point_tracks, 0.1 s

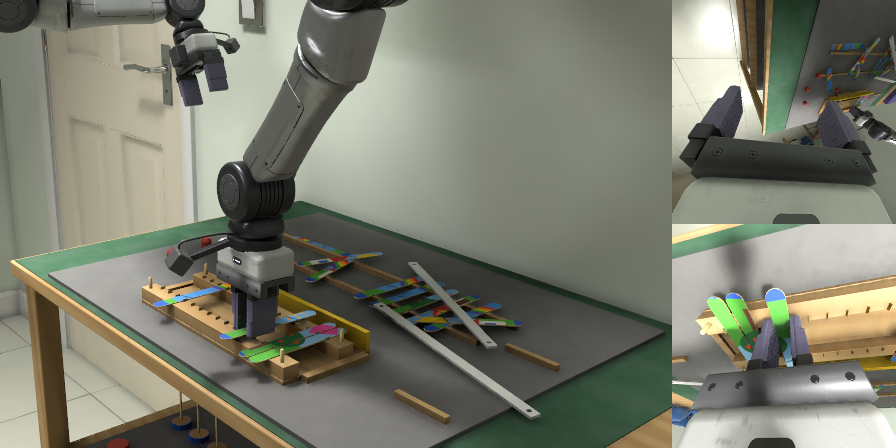R -103 124 1111, -4 96 27, -65 -23 72, 17. L -254 -256 1704, 24 97 -2, 58 -16 -80, 94. Base. Camera 492, 1 -96 -29
0: (254.5, 229.9, 1.078)
1: (262.2, 325.6, 1.097)
2: (244.9, 316.5, 1.124)
10: (189.3, 31.6, 1.707)
11: (218.0, 82.7, 1.659)
12: (190.8, 99.4, 1.750)
base: (0.000, 0.000, 0.000)

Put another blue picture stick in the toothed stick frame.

0: (254.4, 230.7, 1.078)
1: (265.8, 328.3, 1.092)
2: (241.5, 315.6, 1.129)
